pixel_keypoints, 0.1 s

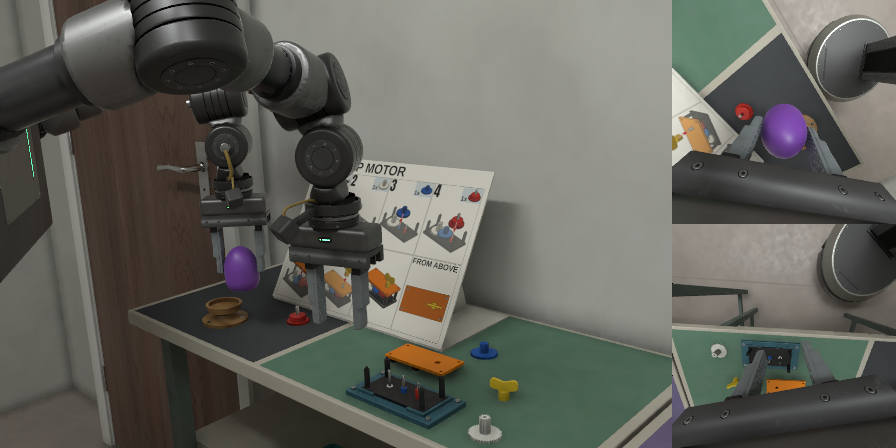R 5 117 919, 6 97 23, -87 -7 49, 49. L -164 70 1239, 6 97 23, -99 4 9, 58. Camera 1271, -6 -97 -23

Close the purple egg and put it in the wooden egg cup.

R497499500 L383453531371553530408551531
